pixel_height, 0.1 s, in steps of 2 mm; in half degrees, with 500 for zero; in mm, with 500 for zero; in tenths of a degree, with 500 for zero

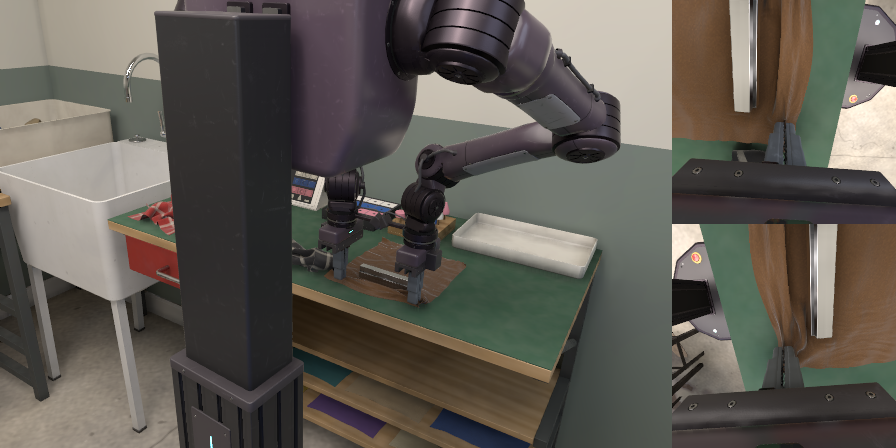R 176 565 989, -1 100 -1, 56 1 83, 2. L 23 567 1090, 0 100 -1, -56 -1 -83, 2. Base. Camera 1404, 1 38 92, 100 -2 0

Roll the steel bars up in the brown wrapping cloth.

R414289426496500503498 L340266425496500503498 B500500500
